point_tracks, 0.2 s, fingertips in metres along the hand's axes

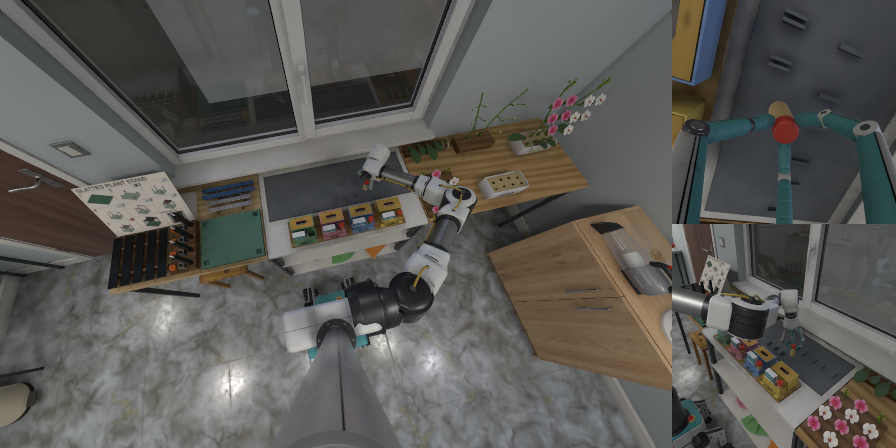R 171 -226 1229, -3 21 98, -5 -98 21, 25, tips 0 -18 199, 17 10 200, -16 10 200. Base. Camera 1929, 0 -36 -93
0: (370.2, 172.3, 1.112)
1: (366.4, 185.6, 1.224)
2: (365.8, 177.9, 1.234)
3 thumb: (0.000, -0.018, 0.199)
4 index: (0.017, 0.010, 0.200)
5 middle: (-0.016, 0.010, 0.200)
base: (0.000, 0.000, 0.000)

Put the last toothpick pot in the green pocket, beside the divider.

0: (363.2, 174.8, 1.065)
1: (359.9, 187.1, 1.179)
2: (359.5, 181.7, 1.186)
3 thumb: (0.000, -0.010, 0.197)
4 index: (0.010, 0.005, 0.198)
5 middle: (-0.009, 0.005, 0.197)
